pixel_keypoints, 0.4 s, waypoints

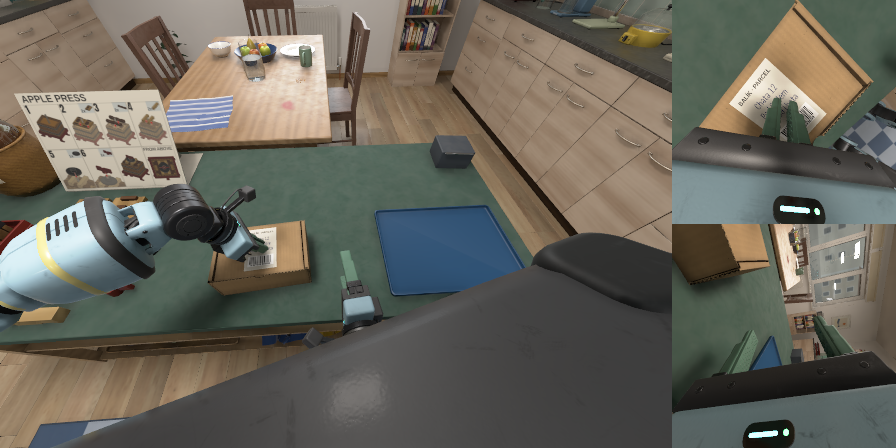R 21 97 475, -17 -69 71, -2 -72 -70, 80. L -184 53 548, 29 35 89, 60 66 -45, 10. Base. Head -19 54. Camera 577, 0 -59 -81

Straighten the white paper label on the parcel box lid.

R526650503512584502513544503 L385515457425544468421533462 B500500500 E501500
